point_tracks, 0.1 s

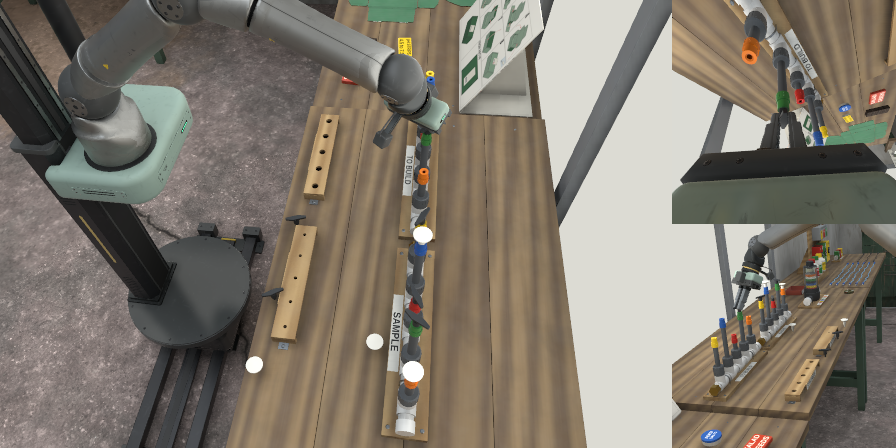R 184 -197 1024, 37 15 92, -78 -48 40, 11. Camera 959, -5 -58 -81
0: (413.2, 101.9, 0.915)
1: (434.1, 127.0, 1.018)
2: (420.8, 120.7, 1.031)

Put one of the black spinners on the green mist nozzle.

0: (413.2, 101.9, 0.915)
1: (436.9, 128.4, 1.016)
2: (418.0, 119.4, 1.033)
